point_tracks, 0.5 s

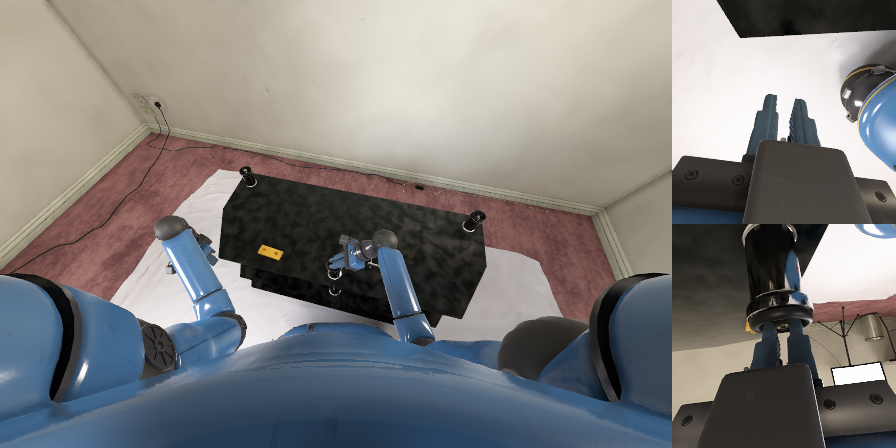R -8 144 819, -71 40 58, 5 85 -52, 12. L -450 129 806, 0 52 85, 89 39 -24, 16. Base. Head 0 58. Camera 1318, 0 -52 -85
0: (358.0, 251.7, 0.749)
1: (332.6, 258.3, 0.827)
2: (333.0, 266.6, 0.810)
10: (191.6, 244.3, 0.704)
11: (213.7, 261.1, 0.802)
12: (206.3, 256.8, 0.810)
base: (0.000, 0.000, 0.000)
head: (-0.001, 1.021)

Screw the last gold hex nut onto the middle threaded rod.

0: (357.2, 259.9, 0.734)
1: (333.6, 260.0, 0.825)
2: (332.0, 265.0, 0.815)
10: (191.6, 244.3, 0.704)
11: (213.6, 261.1, 0.802)
12: (206.2, 256.8, 0.810)
head: (0.001, 1.021)
